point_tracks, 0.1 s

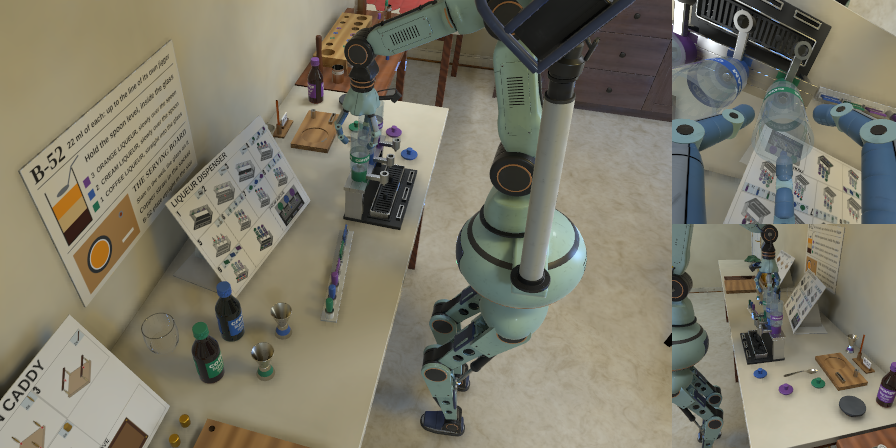R 65 -230 1479, 0 74 68, -38 62 -68, 62, tips 0 -39 147, 34 19 147, -33 20 147. Base. Camera 1094, 0 -73 -68
0: (360.7, 96.5, 1.398)
1: (364.7, 128.8, 1.507)
2: (353.8, 144.8, 1.452)
3: (0.000, -0.039, 0.147)
4: (0.034, 0.019, 0.147)
5: (-0.033, 0.020, 0.147)
base: (0.000, 0.000, 0.000)

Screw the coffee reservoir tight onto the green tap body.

0: (360.7, 96.5, 1.398)
1: (364.1, 129.7, 1.504)
2: (354.4, 143.7, 1.455)
3: (0.000, -0.034, 0.147)
4: (0.030, 0.017, 0.147)
5: (-0.029, 0.017, 0.147)
